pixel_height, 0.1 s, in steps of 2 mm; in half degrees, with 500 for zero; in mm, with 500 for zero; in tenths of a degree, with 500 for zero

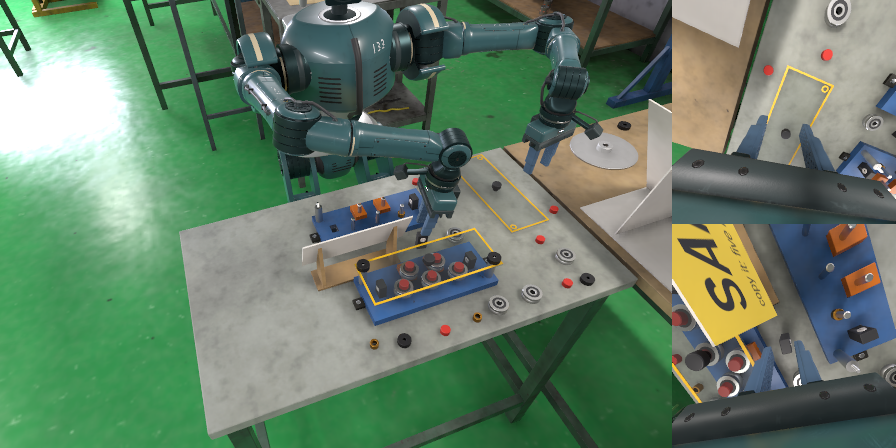R 174 718 686, -16 99 -2, -12 0 99, 30. L 453 664 821, 0 100 0, -87 0 -50, 45. Base. Camera 1656, -2 72 69, 100 3 0

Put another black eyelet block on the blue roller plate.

R422229459500499501500 L536163496 B500500500
